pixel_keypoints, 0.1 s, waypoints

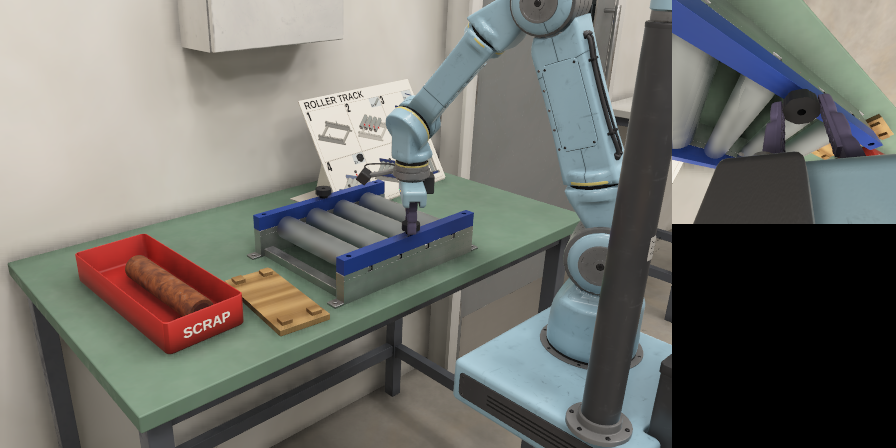R 145 -8 1276, 1 92 38, -1 38 -92, 34. Base. Camera 589, -1 -93 -38

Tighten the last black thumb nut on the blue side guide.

R576405500574486497574499504 B500500500
